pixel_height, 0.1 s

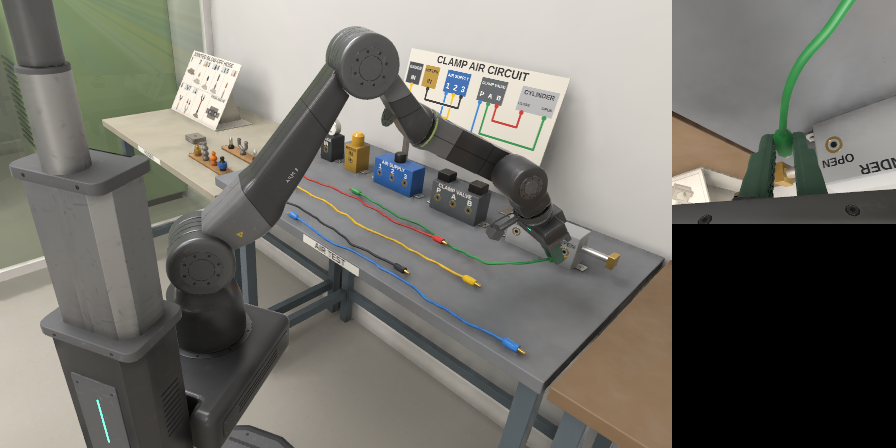R 483 524 856, 57 81 15, -25 -1 97, 14. Base. Camera 603, 2 48 88, 100 -4 0

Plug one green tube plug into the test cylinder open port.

R551253076500481500486 B500500500
